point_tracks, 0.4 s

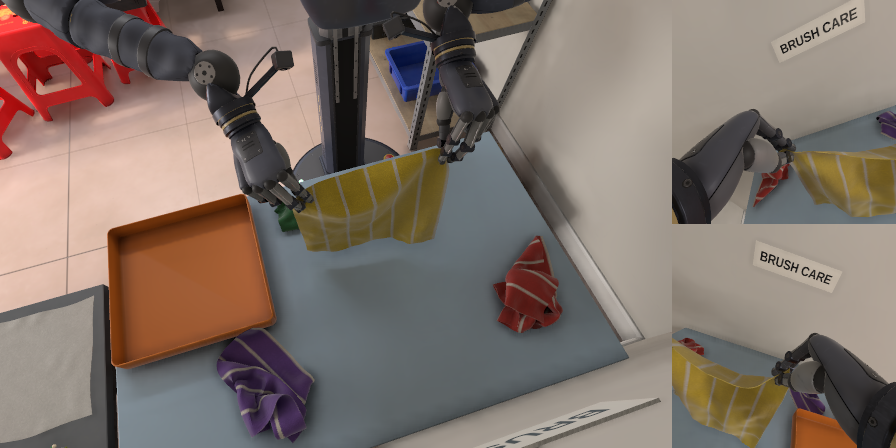R -56 -41 630, 47 56 68, 18 69 -70, 0, tips 14 41 126, 26 49 125, 9 53 127, -10 43 56, -22 42 50. L 180 -113 630, -8 78 62, -39 -59 70, 0, tips 15 -40 125, 24 -49 125, 7 -49 126, -10 -43 56, -22 -42 51. Base. Camera 847, -3 -45 -89
0: (255.5, 145.7, 0.548)
1: (299.6, 193.6, 0.637)
2: (301.1, 201.6, 0.623)
3: (0.014, 0.041, 0.126)
4: (0.026, 0.049, 0.125)
5: (0.009, 0.053, 0.127)
6: (-0.010, 0.043, 0.056)
7: (-0.022, 0.042, 0.050)
10: (467.9, 78.3, 0.556)
11: (442.6, 150.6, 0.637)
12: (449.9, 156.3, 0.623)
13: (0.015, -0.040, 0.125)
14: (0.024, -0.049, 0.125)
15: (0.007, -0.049, 0.126)
16: (-0.010, -0.043, 0.056)
17: (-0.022, -0.042, 0.051)
base: (0.000, 0.000, 0.000)

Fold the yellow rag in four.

0: (257.8, 131.7, 0.532)
1: (292.8, 190.6, 0.620)
2: (294.1, 198.2, 0.605)
3: (0.016, 0.061, 0.119)
4: (0.022, 0.040, 0.122)
5: (0.006, 0.042, 0.121)
7: (-0.021, 0.042, 0.050)
10: (468.1, 79.1, 0.565)
11: (438.1, 150.5, 0.643)
12: (445.1, 156.2, 0.629)
13: (0.017, -0.058, 0.119)
14: (0.022, -0.042, 0.123)
15: (0.006, -0.040, 0.122)
16: (-0.010, -0.042, 0.056)
17: (-0.021, -0.041, 0.052)
